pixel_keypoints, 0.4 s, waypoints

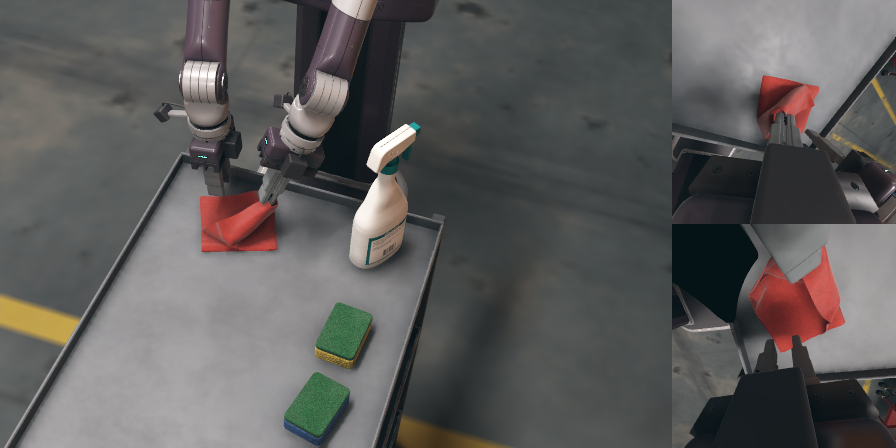R -202 -72 1672, 2 67 75, -22 73 -65, 24. L -114 -50 1625, -43 68 59, -89 -19 -42, 3. Camera 2096, 6 -65 -75

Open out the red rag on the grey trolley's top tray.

R380399520387457519379484520 L460376500424452499439456501
